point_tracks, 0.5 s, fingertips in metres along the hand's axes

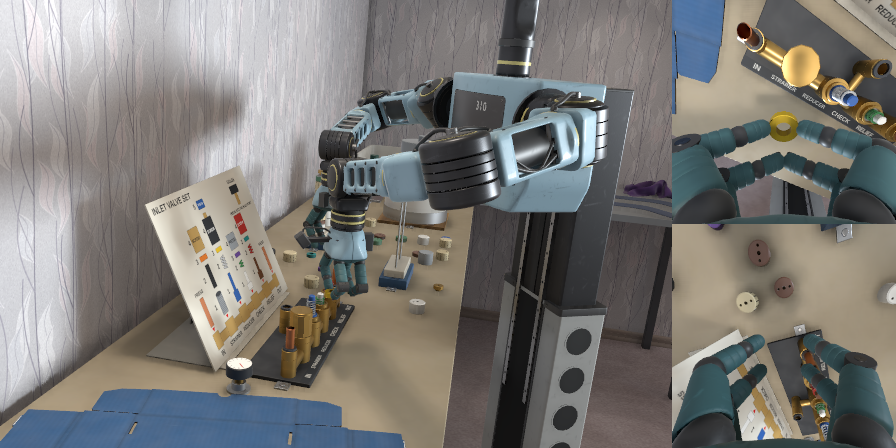R -14 43 1467, -7 97 24, 88 17 -45, 39, tips 19 -28 131, 19 28 131, -19 27 131, -19 -28 131. L 9 135 1155, -7 97 25, -28 -26 92, 21, tips 19 18 109, 19 -19 109, -19 -7 109, -19 7 109. Base. Camera 1348, 7 -96 -25
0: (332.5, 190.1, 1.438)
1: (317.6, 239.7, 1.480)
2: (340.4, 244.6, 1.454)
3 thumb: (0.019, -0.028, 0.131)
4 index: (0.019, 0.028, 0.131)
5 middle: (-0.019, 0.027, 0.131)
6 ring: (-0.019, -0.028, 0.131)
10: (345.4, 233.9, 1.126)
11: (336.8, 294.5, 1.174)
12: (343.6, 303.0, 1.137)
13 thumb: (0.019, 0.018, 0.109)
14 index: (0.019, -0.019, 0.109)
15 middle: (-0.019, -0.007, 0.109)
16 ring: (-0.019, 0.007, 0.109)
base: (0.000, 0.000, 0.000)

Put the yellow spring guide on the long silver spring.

0: (292.6, 181.2, 1.571)
1: (279.5, 226.9, 1.612)
2: (300.6, 231.0, 1.590)
3 thumb: (0.018, -0.028, 0.131)
5 middle: (-0.019, 0.028, 0.131)
10: (328.6, 226.0, 1.186)
11: (321.8, 285.2, 1.228)
12: (325.6, 290.2, 1.204)
13 thumb: (0.019, 0.017, 0.108)
14 index: (0.019, -0.016, 0.107)
15 middle: (-0.019, -0.005, 0.107)
16 ring: (-0.019, 0.005, 0.107)
